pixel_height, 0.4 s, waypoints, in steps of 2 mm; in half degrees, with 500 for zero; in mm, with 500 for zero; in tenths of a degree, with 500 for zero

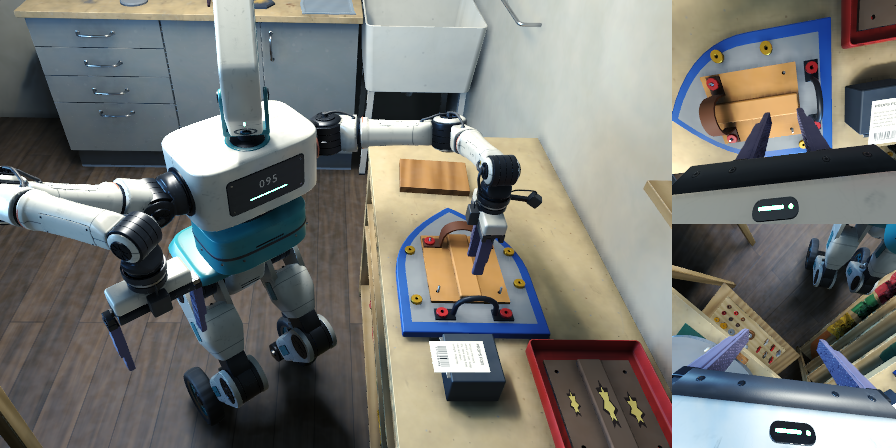R -287 824 601, 0 100 0, 79 0 62, 128. L 346 901 898, 0 100 0, -1 0 -100, 48. Base. Camera 1829, 2 66 75, 100 -2 0

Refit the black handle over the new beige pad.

R165341503500500500500 L481285462499500499500 B500500500
